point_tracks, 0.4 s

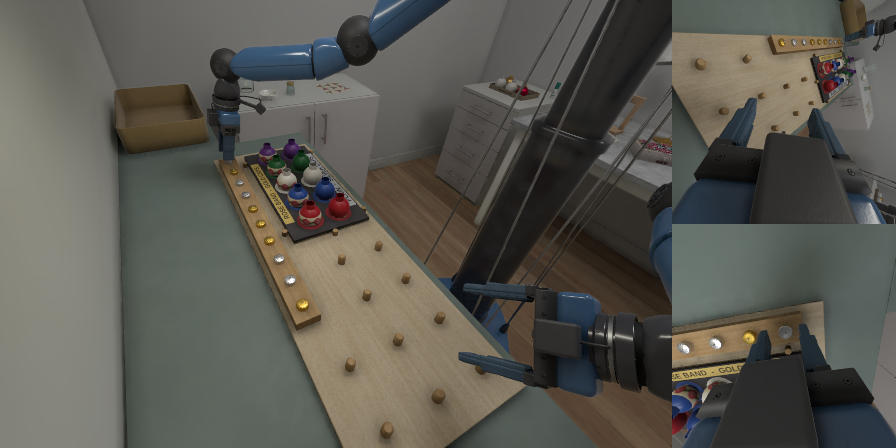R -312 -207 866, -21 79 58, -47 -60 64, 42. L 179 128 394, -67 6 74, 17 -96 23, 75. Base. Camera 511, 7 -75 -66
0: (225.5, 107.9, 0.796)
1: (228.0, 155.3, 0.846)
2: (222.7, 145.5, 0.885)
10: (594.1, 343.9, 0.305)
11: (475.9, 285.3, 0.405)
12: (471.1, 361.1, 0.383)
base: (0.000, 0.000, 0.000)

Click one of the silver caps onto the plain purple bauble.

0: (226.8, 116.5, 0.812)
1: (229.2, 162.6, 0.862)
2: (223.9, 152.6, 0.901)
10: (593.7, 343.9, 0.305)
11: (475.6, 285.3, 0.405)
12: (470.9, 361.1, 0.383)
